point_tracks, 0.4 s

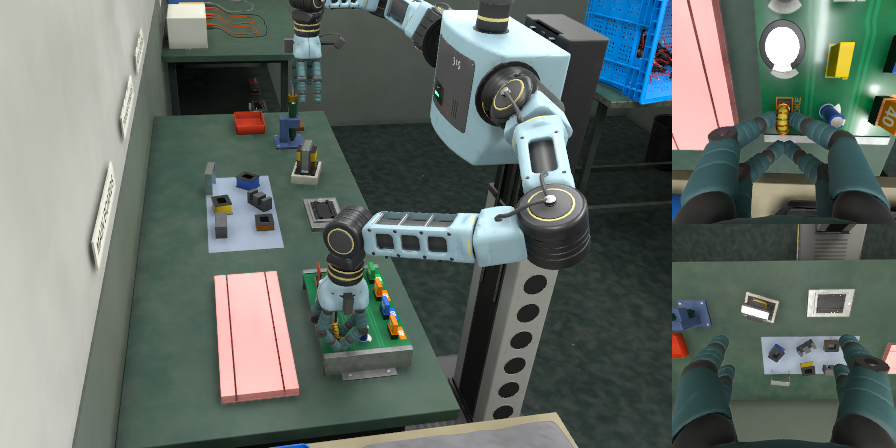R -73 -330 1581, -4 85 52, 19 52 -83, 112, tips 19 -66 131, 19 66 131, -19 66 131, -19 -66 131. L 4 198 1133, -8 85 53, 98 -3 19, 7, tips 18 10 130, 19 -12 130, -19 -5 130, -19 5 130. Base. Camera 826, 4 -85 -52
0: (305.7, 38.9, 1.519)
1: (301.0, 79.0, 1.636)
2: (309.1, 97.7, 1.526)
3: (0.019, -0.066, 0.131)
4: (0.019, 0.066, 0.131)
5: (-0.019, 0.066, 0.131)
6: (-0.019, -0.066, 0.131)
10: (343.2, 281.6, 1.070)
11: (344.6, 335.8, 1.136)
12: (329.7, 336.8, 1.131)
13: (0.018, 0.010, 0.130)
14: (0.019, -0.012, 0.130)
15: (-0.019, -0.005, 0.130)
16: (-0.019, 0.005, 0.130)
base: (0.000, 0.000, 0.000)

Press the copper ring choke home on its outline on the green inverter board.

0: (305.6, 38.9, 1.519)
1: (301.0, 79.0, 1.636)
2: (309.0, 97.7, 1.526)
10: (343.4, 284.9, 1.074)
11: (343.0, 338.9, 1.139)
12: (331.8, 339.6, 1.135)
13: (0.018, -0.007, 0.121)
14: (0.019, 0.015, 0.115)
15: (-0.019, 0.021, 0.113)
16: (-0.019, -0.020, 0.113)
